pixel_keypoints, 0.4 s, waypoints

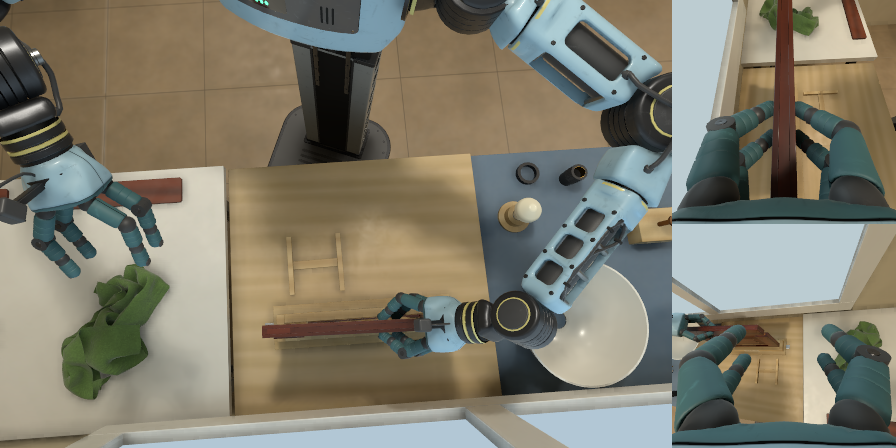R -272 35 530, 24 81 53, -97 16 20, 78, tips 19 -47 131, 19 47 131, -19 47 131, -19 -47 131. L 94 171 732, -72 19 67, -4 -97 23, 13, tips 18 15 130, 19 -14 130, -19 -14 130, -19 15 130. Base. Camera 1854, 0 -18 -98

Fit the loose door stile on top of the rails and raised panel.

R220411500310533501245550499t500500500i500501500m500500500r500500500 L620648508556642506557660511t500471483i500541469m500542466r500458469 B500500500
